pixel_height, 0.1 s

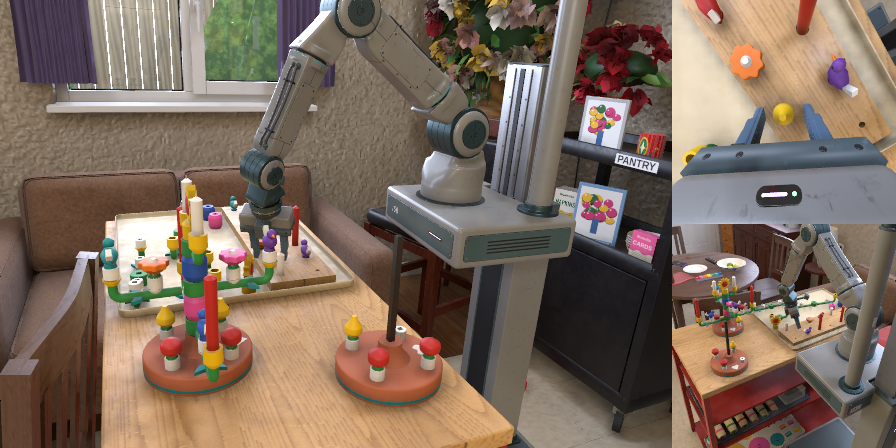R -129 450 1104, 3 94 34, 99 1 -13, 53. Base. Camera 493, 1 32 95, 100 -4 0

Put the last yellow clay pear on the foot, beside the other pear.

R270252043500500500460 B500500500
